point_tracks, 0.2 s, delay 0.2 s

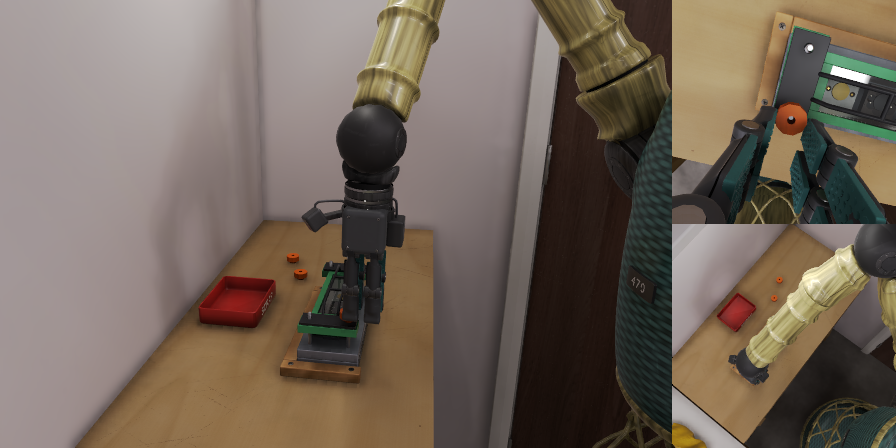R 38 111 815, -3 94 33, 19 -32 93, 25. Camera 1364, 1 -94 -34
0: (366.4, 221.0, 0.775)
1: (360.0, 309.8, 0.794)
2: (364.8, 295.5, 0.835)

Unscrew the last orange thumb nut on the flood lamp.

0: (366.6, 219.0, 0.780)
1: (365.2, 307.1, 0.799)
2: (361.3, 293.4, 0.839)
